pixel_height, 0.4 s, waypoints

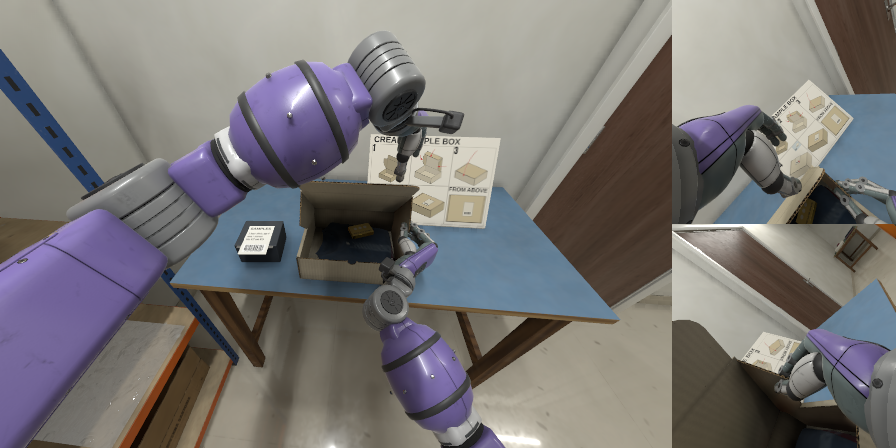R 179 366 412, -7 -3 100, 100 -2 7, 0, tips 15 38 124, 21 50 126, 4 51 124, -13 51 122. L 143 202 421, 14 96 25, -48 28 -83, 62, tips 15 -8 124, 21 -86 125, 4 -85 125, -13 -86 122. Base. Head -6 41. Camera 531, 0 65 76, 100 0 0

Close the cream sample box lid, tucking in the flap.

R407226164499500500500t501529487i498481491m500494497r501496498 L401183292513490493501t500501500i500499499m500500500r500500500 E501500
